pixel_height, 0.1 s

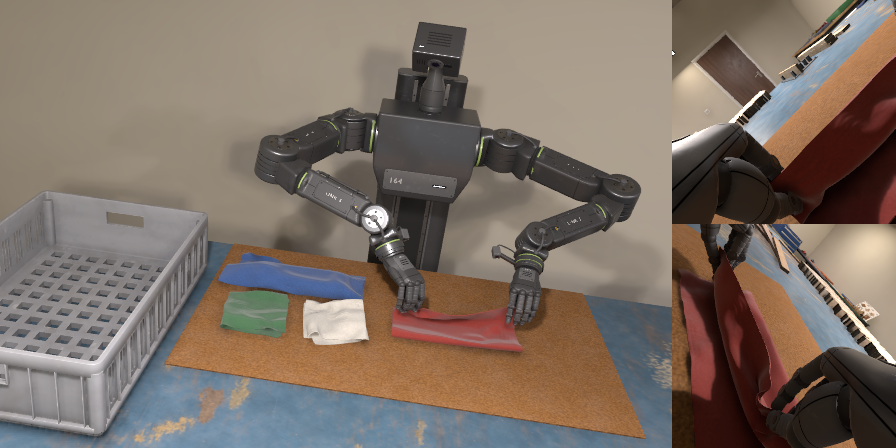R 241 768 1286, 10 99 -13, 61 -17 -77, 0, tips 15 39 102, 17 51 104, 2 38 105, -11 40 102, -24 41 91. L 466 769 1273, -11 93 -34, 28 36 89, 0, tips 12 -33 105, 18 -41 105, 3 -38 106, -10 -38 103, -23 -40 92. Base. Camera 807, 4 41 91, 99 -10 0

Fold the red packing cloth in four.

R408306035500500500500t500512494i500491497m502495497r500501500 L510318034498499500500t503477490i497514494m501506497r500499500l500500500
